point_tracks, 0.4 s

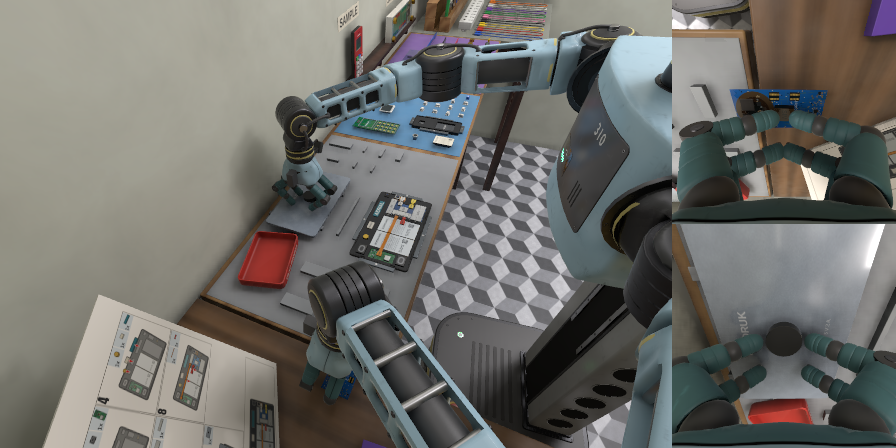R -70 -46 834, 3 72 70, 91 26 -31, 35, tips 19 -26 110, 19 26 110, -19 25 110, -19 -26 110. L -6 222 554, -7 64 76, -41 68 -61, 8, tips 19 12 109, 19 -12 109, -19 -6 107, -19 6 107. Base. Camera 586, -5 -68 -73
0: (300.3, 161.2, 0.750)
1: (295.2, 200.8, 0.843)
2: (316.0, 206.6, 0.825)
3: (0.019, -0.026, 0.110)
4: (0.019, 0.026, 0.110)
5: (-0.019, 0.025, 0.110)
6: (-0.019, -0.026, 0.110)
10: (337.5, 333.7, 0.462)
11: (327.7, 372.7, 0.545)
12: (335.0, 356.5, 0.562)
13: (0.019, 0.012, 0.109)
14: (0.019, -0.012, 0.109)
15: (-0.019, -0.006, 0.107)
16: (-0.019, 0.006, 0.107)
base: (0.000, 0.000, 0.000)

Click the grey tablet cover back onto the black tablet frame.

0: (300.3, 163.2, 0.753)
1: (296.3, 202.8, 0.845)
2: (314.8, 207.9, 0.829)
3: (0.019, -0.023, 0.109)
4: (0.019, 0.022, 0.109)
5: (-0.019, 0.023, 0.109)
6: (-0.019, -0.022, 0.109)
10: (337.4, 333.8, 0.462)
11: (328.6, 370.5, 0.548)
12: (333.9, 358.8, 0.560)
13: (0.019, 0.007, 0.106)
14: (0.019, -0.006, 0.105)
15: (-0.019, -0.002, 0.105)
16: (-0.019, 0.002, 0.105)
